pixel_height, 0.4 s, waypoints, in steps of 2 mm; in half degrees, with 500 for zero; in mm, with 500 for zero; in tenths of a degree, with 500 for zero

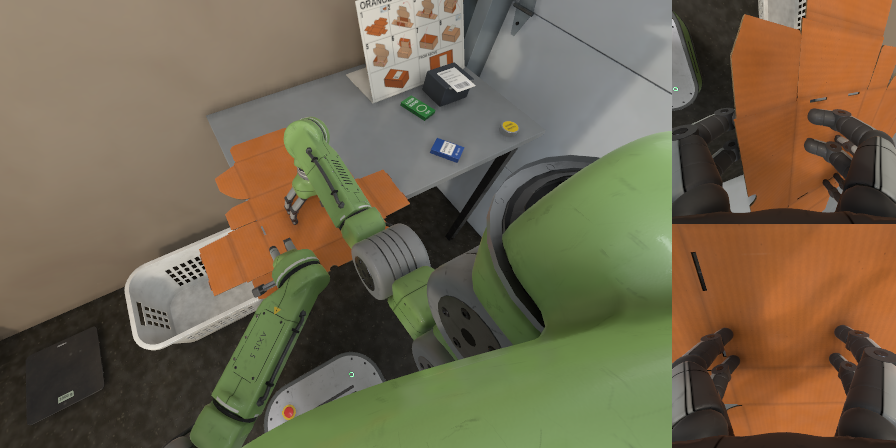R -61 700 470, -1 100 1, -88 0 -47, 113, tips 19 -64 146, 18 65 146, -18 64 146, -18 -64 146. L -112 699 283, -22 88 41, -41 -47 78, 48, tips 18 31 131, 18 -33 131, -18 -33 131, -18 31 130. Base. Camera 1516, 0 86 51, 100 0 0

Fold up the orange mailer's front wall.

R314209401499500499498t500501501i500499501m500500500r500500501 L281248428490500495486t500500500i500503499m500504498r500500500 B500500500
